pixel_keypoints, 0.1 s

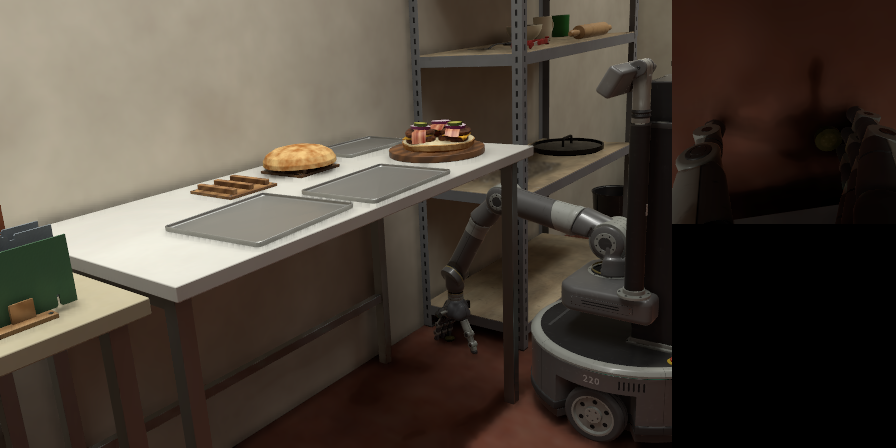R 471 452 2739, 9 96 26, -51 -18 84, 152, tips 0 -93 176, 30 91 178, 0 91 178, -30 91 178. Base. Camera 1252, -8 -96 -28

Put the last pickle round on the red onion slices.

R623633490640688490611666490t500500500i500500500m500500500r500500501 B500500500
